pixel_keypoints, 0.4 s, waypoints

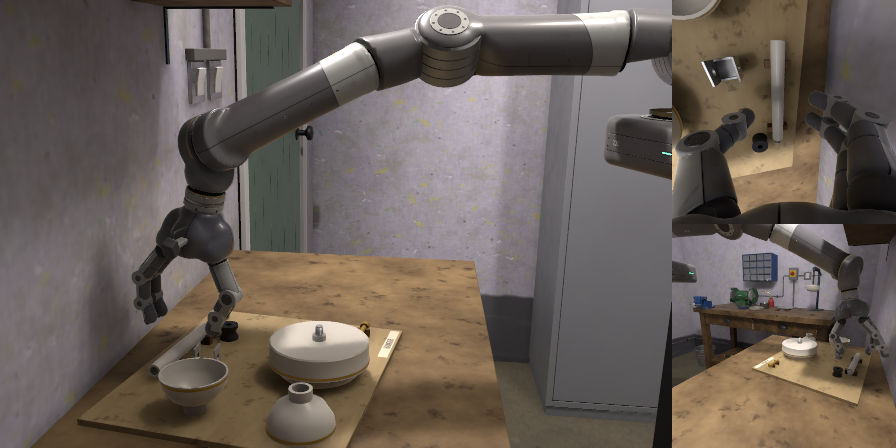R -238 138 1080, -23 93 30, -93 -30 22, 69, tips 0 -53 176, 30 40 178, 0 40 178, -30 90 178. Camera 482, 1 -97 -24

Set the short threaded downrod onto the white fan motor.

R359527499367642501325620496t500511500i500496500m500496499r500492501
